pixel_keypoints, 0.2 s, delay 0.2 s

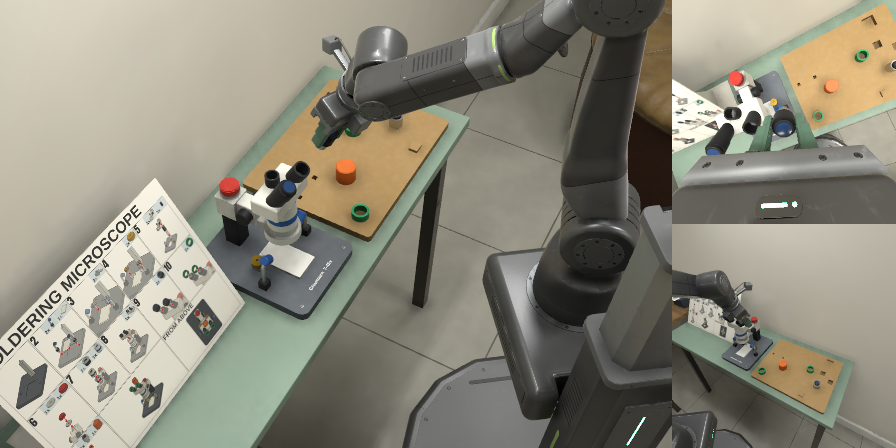R -14 -152 1385, -36 41 84, 74 -43 52, 31. Base. Camera 1236, -1 -64 -77

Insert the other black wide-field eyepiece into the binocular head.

R508346464468403467486390464 B500500500
